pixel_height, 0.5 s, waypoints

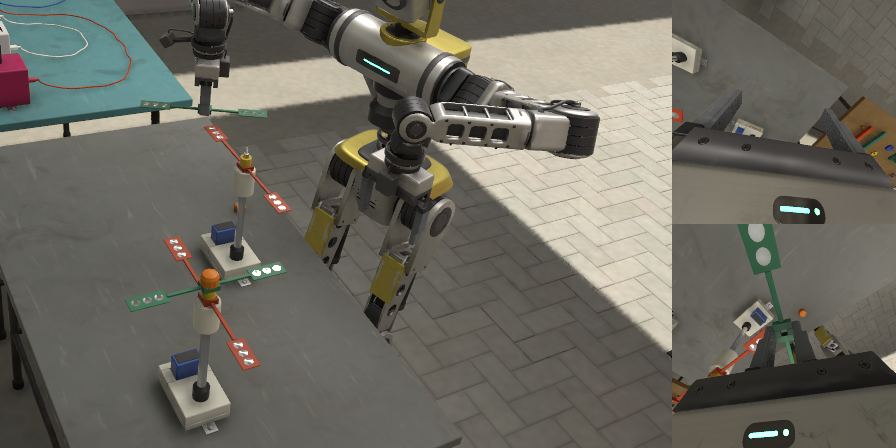R -148 870 1540, 0 100 0, -10 0 100, 24. L 226 858 1193, 0 100 0, 73 0 -68, 110. Base. Camera 1177, 9 59 80, 99 -15 0

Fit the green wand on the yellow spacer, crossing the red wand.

R239116357500459500495 L388219319 B500500500
